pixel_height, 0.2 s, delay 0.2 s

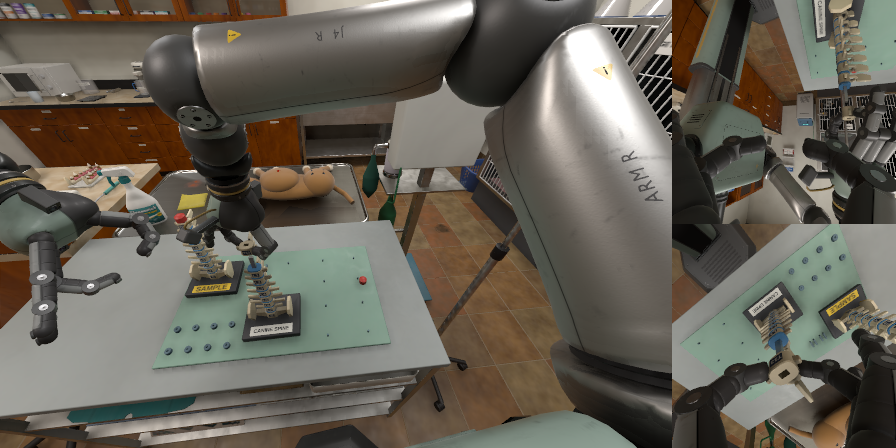R -176 339 300, -10 99 5, -90 -11 42, 26, tips 0 -23 129, 23 78 145, 0 20 130, -23 78 145. L -294 267 201, 74 64 -21, 27 0 96, 34, tips 0 27 129, 23 -103 129, 0 -25 131, -23 -100 131. Base. Camera 636, 0 67 74, 100 0 0

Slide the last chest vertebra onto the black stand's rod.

R249254280499500499485t500505498i500500500m500492497r500500500 L133267369500500500501t500500500i500500500m500500500r500497497 B500500500
